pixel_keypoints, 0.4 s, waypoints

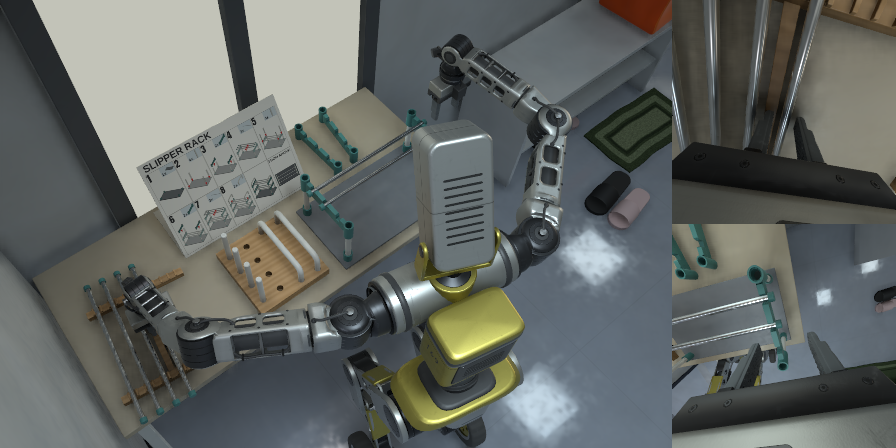R 296 -313 1741, 0 53 85, 79 -52 32, 64. L -455 268 1662, 0 53 85, 86 -43 27, 30. Base. Camera 1573, 0 -53 -85

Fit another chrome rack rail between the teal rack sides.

R614279500 L314623500329650498321655502 B500500500
